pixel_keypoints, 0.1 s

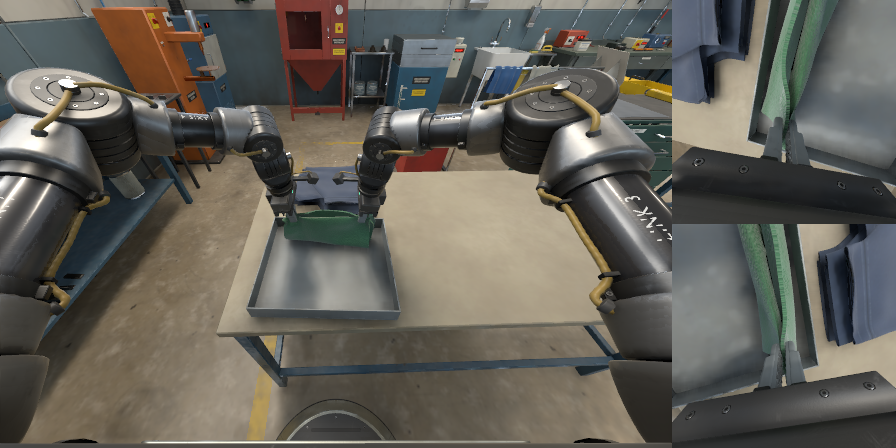R 78 -21 676, -8 57 82, 1 -82 57, 7. L -129 -23 678, 9 58 81, -1 81 -58, 7. Base. Head 0 45. Camera 1405, 0 -71 -71

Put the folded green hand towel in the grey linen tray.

R533461497525503503524496495 L445460495456503503457495494 B500500500
